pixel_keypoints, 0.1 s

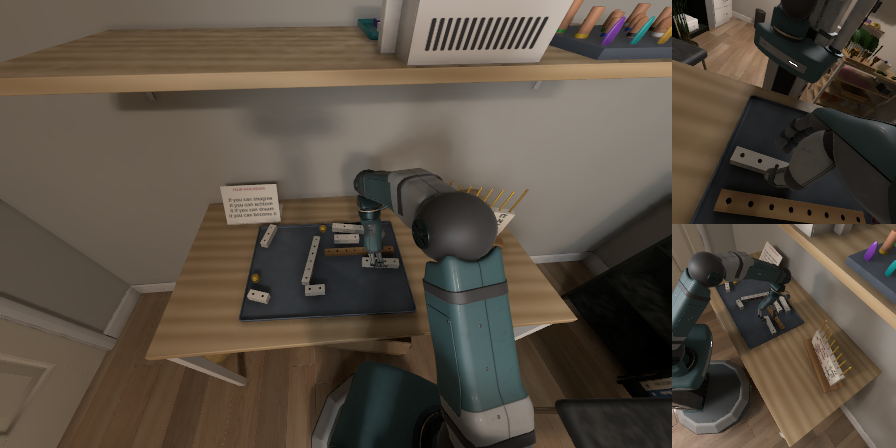R 142 96 723, 32 56 76, -24 83 -51, 34, tips 15 22 125, 24 71 125, 7 71 125. Base. Head 26 49. Camera 1437, 0 -66 -75

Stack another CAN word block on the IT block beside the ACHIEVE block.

R529518501547530491538556506t500500500i500500500m500500500 B500500500
